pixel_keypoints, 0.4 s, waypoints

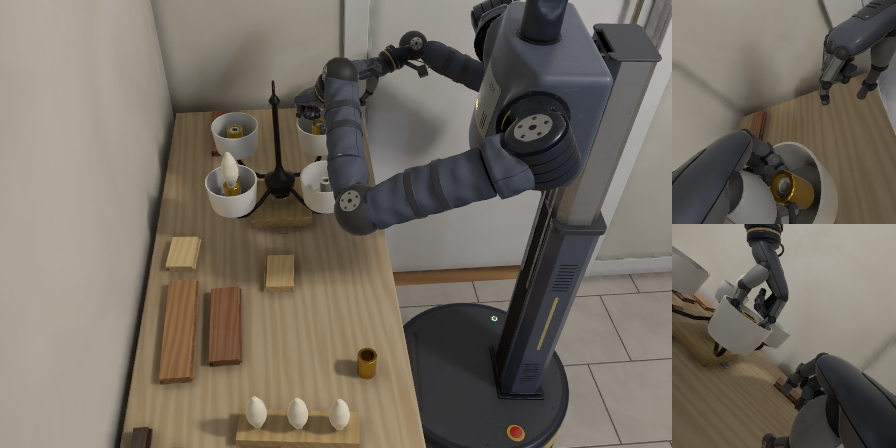R 29 -308 1668, -48 77 42, -77 -14 -63, 32, tips 15 14 124, 15 79 126, 6 44 74, -10 40 66, -21 39 60. L -37 -229 1533, -1 72 69, 54 58 -60, 17, tips 11 -25 123, 17 -68 125, 6 -45 69, -10 -42 61, -22 -41 56. Base. Camera 1894, 0 -72 -69

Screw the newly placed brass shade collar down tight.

R534257500t500500500i500500500m500500500r500500500l500500500 L483287500486356503481350497t497475496i505522494m500500499r500500499l500500500 B500500500
